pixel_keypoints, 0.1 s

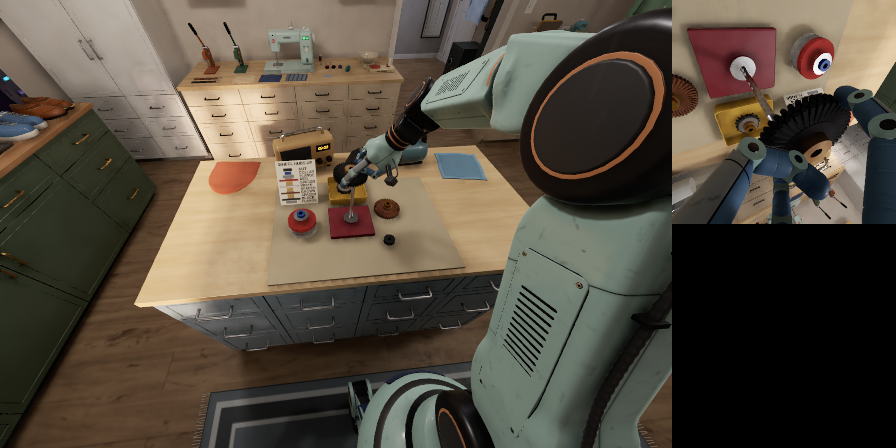R 67 -133 640, -46 40 79, -80 -58 -17, 83, tips 0 27 98, 55 27 149, -54 27 150. Base. Head -6 51. Camera 667, 0 -63 -78

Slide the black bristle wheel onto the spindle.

R551391537536444530514416537t500500501i482497501m518496501 B500500500
